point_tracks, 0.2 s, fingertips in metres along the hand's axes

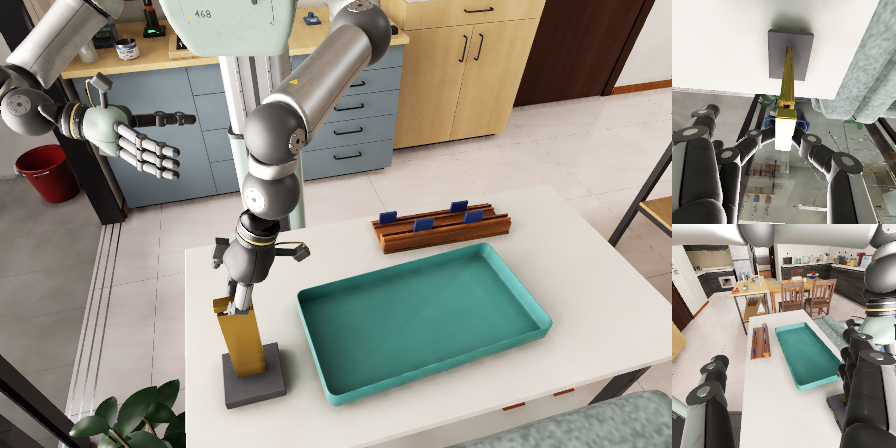R -277 -149 743, 96 15 22, 7 67 -74, 126, tips 0 -75 145, 23 74 147, 0 74 147, -23 74 147. L -171 124 696, -37 72 59, 24 68 -69, 13, tips 0 16 144, 23 -79 145, 0 -14 146, -23 -80 145. Camera 843, 0 -73 -69
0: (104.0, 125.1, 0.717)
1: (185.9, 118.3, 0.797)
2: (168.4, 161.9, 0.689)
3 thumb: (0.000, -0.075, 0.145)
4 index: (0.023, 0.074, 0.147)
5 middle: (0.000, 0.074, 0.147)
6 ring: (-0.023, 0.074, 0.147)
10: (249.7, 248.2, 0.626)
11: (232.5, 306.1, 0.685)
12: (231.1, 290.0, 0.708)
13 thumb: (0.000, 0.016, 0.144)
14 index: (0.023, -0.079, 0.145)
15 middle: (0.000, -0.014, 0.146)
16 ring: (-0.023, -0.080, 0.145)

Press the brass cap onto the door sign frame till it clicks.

0: (104.1, 125.0, 0.717)
1: (186.0, 118.4, 0.797)
2: (168.5, 161.8, 0.689)
10: (250.1, 249.8, 0.629)
11: (232.7, 304.1, 0.692)
12: (231.9, 294.3, 0.706)
13 thumb: (0.000, -0.010, 0.130)
14 index: (0.023, -0.078, 0.145)
15 middle: (0.000, 0.026, 0.120)
16 ring: (-0.023, -0.079, 0.145)
